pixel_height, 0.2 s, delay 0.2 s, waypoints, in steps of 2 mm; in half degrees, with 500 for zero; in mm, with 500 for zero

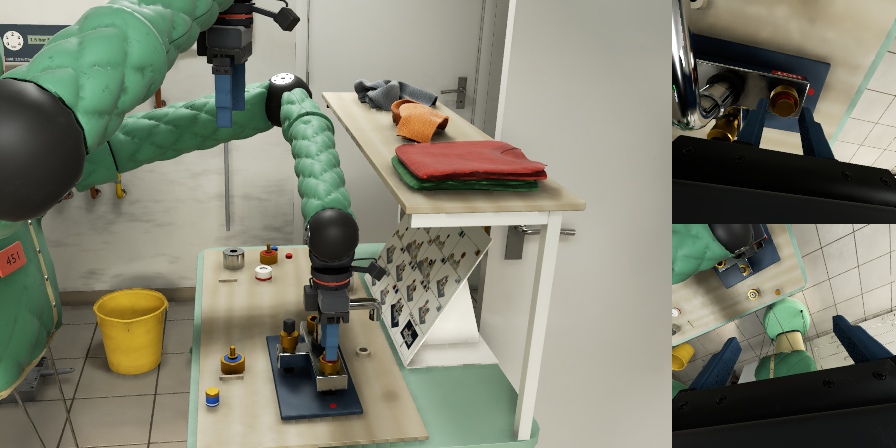R -144 217 1054, 0 100 0, -3 0 -100, 110. L 9 642 1127, 0 100 0, 15 0 -99, 37. Camera 1593, 1 35 94, 100 -3 0

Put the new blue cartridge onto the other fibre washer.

R231109688500500500500 L276352471500499499500
